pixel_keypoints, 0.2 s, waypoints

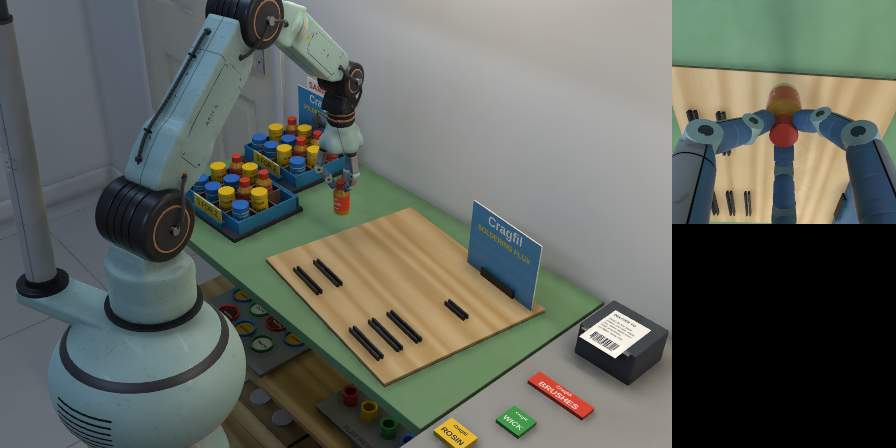R 12 -92 1797, 1 83 55, 99 -6 8, 19, tips 0 -17 146, 15 8 146, -15 9 146. Base. Camera 1064, 0 -83 -55

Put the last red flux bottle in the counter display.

R484356514480426514491426513t500510496i488493494m512492494 B500500500
